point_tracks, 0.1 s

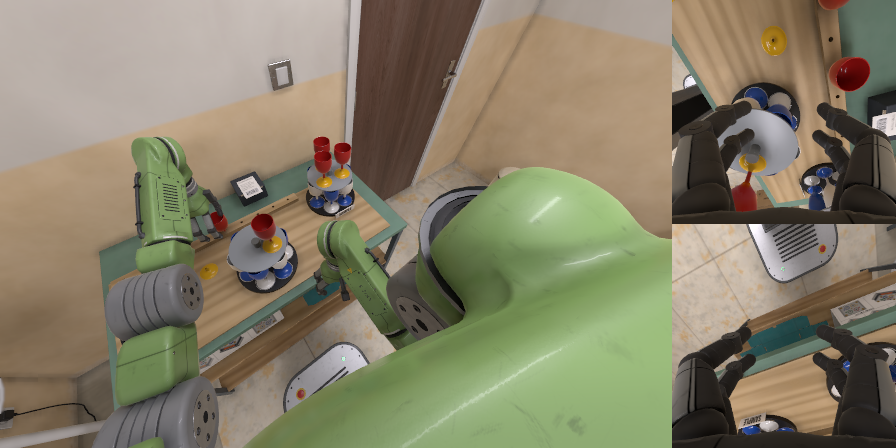R 6 177 672, 0 58 82, -97 18 -13, 72, tips 18 -44 146, 18 44 147, -18 43 147, -18 -44 147. L -373 3 681, 1 58 81, -28 -78 56, 72, tips 19 44 146, 18 -44 146, -18 -44 146, -18 44 147. Base. Camera 1607, 0 -57 -82
0: (337.4, 265.2, 0.573)
1: (351.7, 278.8, 0.678)
2: (321.9, 285.4, 0.665)
3: (0.018, -0.044, 0.146)
4: (0.018, 0.044, 0.147)
5: (-0.018, 0.043, 0.147)
6: (-0.018, -0.044, 0.147)
10: (191.4, 197.5, 0.584)
11: (212.7, 212.6, 0.707)
12: (211.8, 236.4, 0.655)
13: (0.019, 0.044, 0.146)
14: (0.018, -0.044, 0.146)
15: (-0.018, -0.044, 0.146)
16: (-0.018, 0.044, 0.147)
base: (0.000, 0.000, 0.000)

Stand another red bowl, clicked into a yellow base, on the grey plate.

0: (337.6, 265.4, 0.573)
1: (351.9, 279.0, 0.677)
2: (321.9, 285.6, 0.665)
5: (-0.018, 0.044, 0.147)
6: (-0.018, -0.044, 0.146)
10: (191.7, 198.9, 0.588)
11: (212.6, 213.4, 0.711)
12: (211.7, 237.3, 0.661)
13: (0.019, 0.045, 0.146)
16: (-0.018, 0.045, 0.146)
